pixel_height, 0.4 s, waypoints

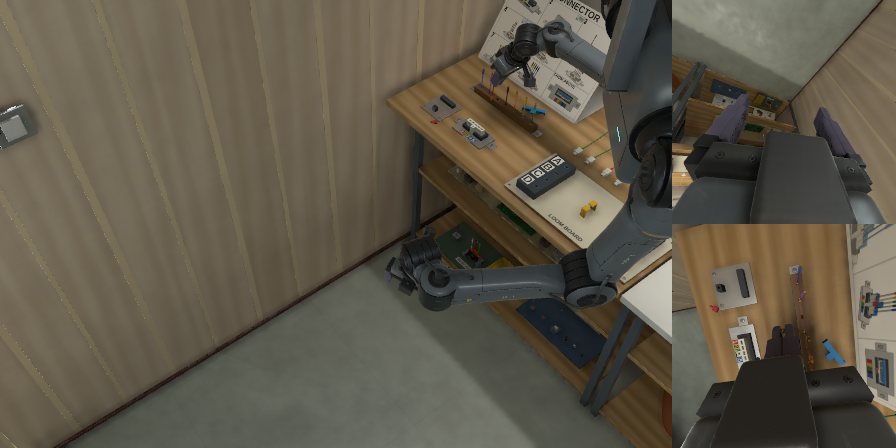R 396 1369 1677, -24 91 35, 82 -1 57, 5. L 94 1360 946, -6 95 29, -84 -21 50, 94. Base. Camera 1496, -4 76 64, 100 6 0

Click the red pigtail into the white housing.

R480094127501500501495 L409286136 B500500500
